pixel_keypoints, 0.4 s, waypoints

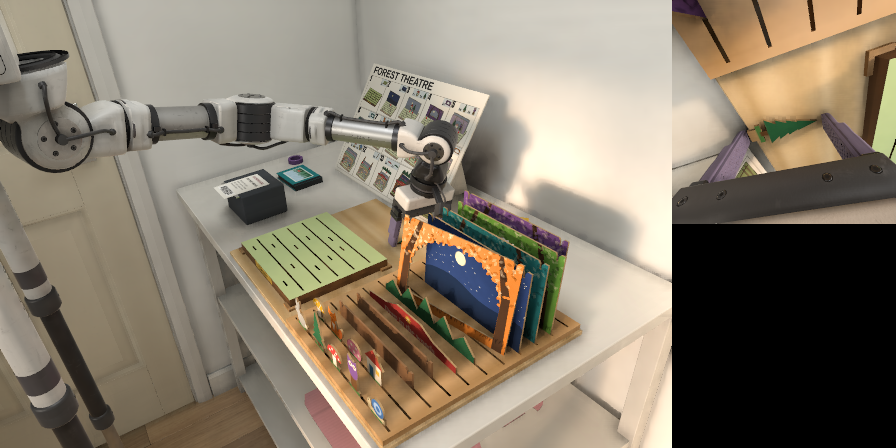R 165 21 1072, -9 76 65, -90 22 -38, 95. Base. Camera 591, -9 -86 -50

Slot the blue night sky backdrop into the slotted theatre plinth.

R586434490601494489553512497 B500500500
